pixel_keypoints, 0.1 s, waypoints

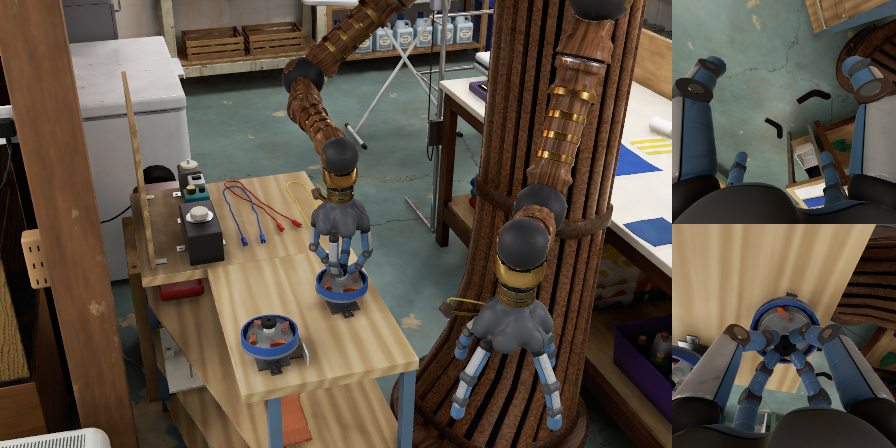R 11 99 1838, 1 87 49, 97 11 -23, 24, tips 0 -21 178, 23 0 178, 1 23 178, -20 1 178. L 292 276 1367, 1 87 49, -58 -40 71, 195, tips 0 110 179, 110 0 179, 0 -110 179, -110 0 179. Base. Camera 1089, -1 -87 -49

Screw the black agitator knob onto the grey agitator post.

R503494499500557502508566496t500522487i468501480m499468480r531499478 L674653500624689500715790500 B500500500
